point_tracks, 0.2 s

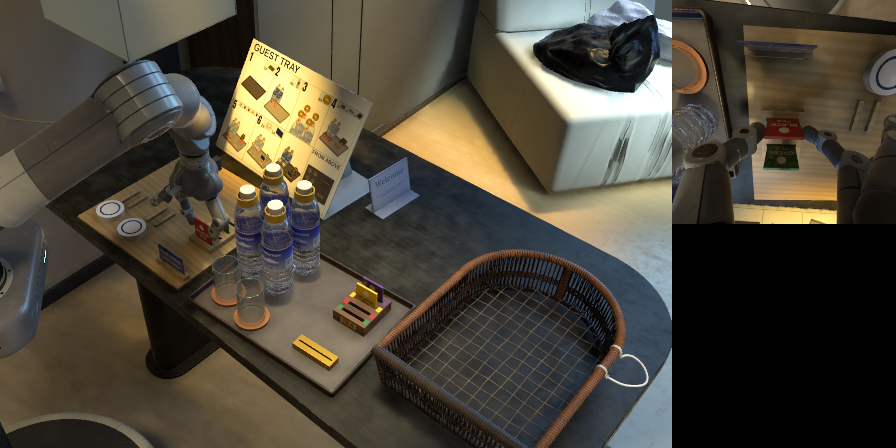R -299 -1 1668, -4 74 67, -76 -45 46, 48, tips 0 -37 176, 30 125 157, 0 35 178, -30 125 157. Base. Camera 1934, 2 -75 -66
0: (196.6, 180.8, 1.587)
1: (211.8, 229.6, 1.652)
2: (191.1, 215.8, 1.683)
3: (0.000, -0.037, 0.176)
4: (0.030, 0.125, 0.157)
5: (0.000, 0.035, 0.178)
6: (-0.030, 0.125, 0.157)
base: (0.000, 0.000, 0.000)

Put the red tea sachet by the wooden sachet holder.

0: (196.6, 180.8, 1.587)
1: (209.5, 228.1, 1.656)
2: (193.4, 217.3, 1.680)
3: (0.000, -0.033, 0.176)
4: (0.030, 0.120, 0.160)
5: (0.000, 0.030, 0.177)
6: (-0.030, 0.121, 0.161)
